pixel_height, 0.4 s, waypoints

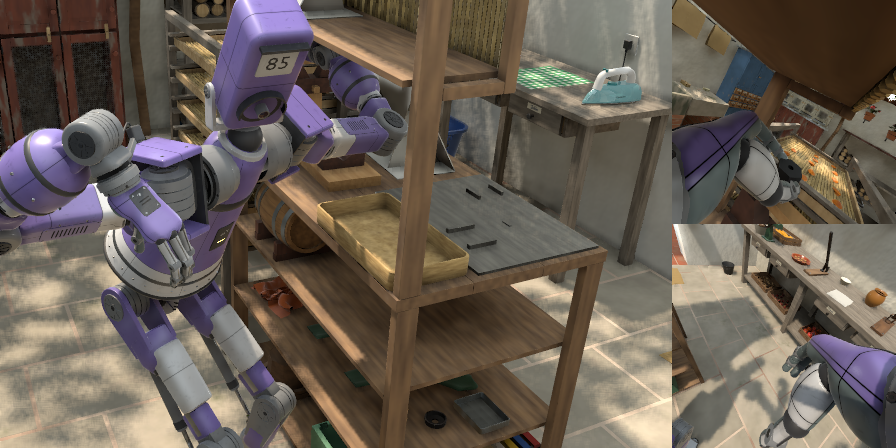R -248 605 1073, -5 97 25, 85 17 -50, 80, tips 15 -1 124, 21 95 125, 4 94 125, -12 95 122. L -65 542 2262, 9 35 93, 95 25 -19, 16, tips 16 -25 124, 15 -68 125, 6 -45 63, -10 -43 56. Base. Camera 864, 2 44 90, 100 -5 0

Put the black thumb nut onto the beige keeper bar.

R161258258500500500500t500500500i500500500m500500500r500500500 L295047315503493488485t501488497i501513497m500500500r500500500 B500500500
